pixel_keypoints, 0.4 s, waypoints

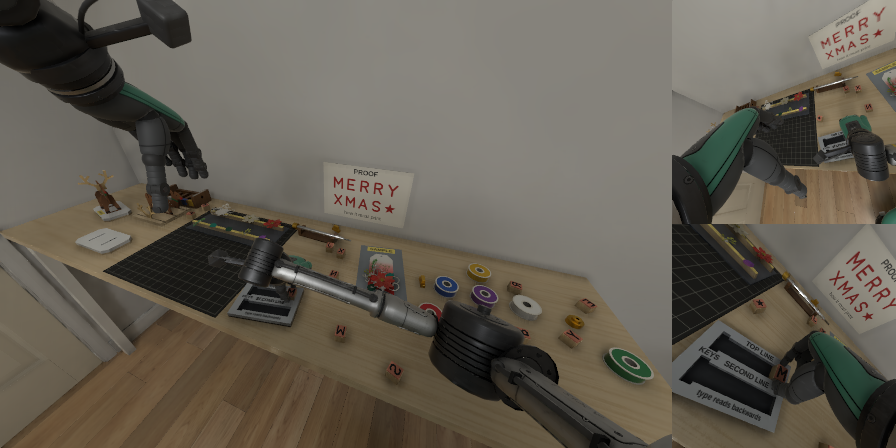R -114 167 557, 0 84 55, 19 -54 82, 14, tips 15 27 125, 15 68 126, 7 45 63, -10 43 56, -22 42 51. L -224 -57 328, -1 84 54, 9 54 -84, 96, tips 15 12 123, 21 -106 124, 4 -106 125, -13 -107 122, -28 -104 102. Base. Head -5 26. Camera 475, 1 -84 -54

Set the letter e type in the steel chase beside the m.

R447543500450608494457588505t500496500i500503500m500499506r500499504l501497503 L309296496323467497363419497 B500500500
